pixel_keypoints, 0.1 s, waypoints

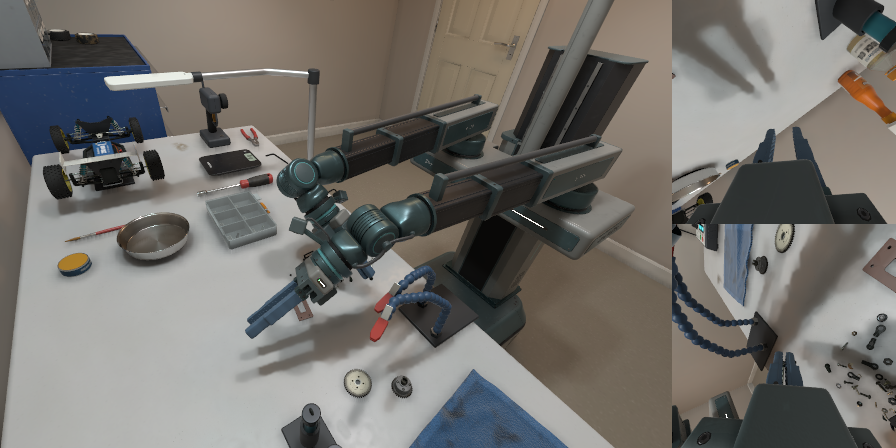R 64 100 664, 59 79 18, -64 32 70, 4. L -128 159 507, -78 62 -2, 18 19 -96, 24. Camera 1277, 9 -79 -61

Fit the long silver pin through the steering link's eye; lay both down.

R501503501536569508530571500 L478577500418658500420637500
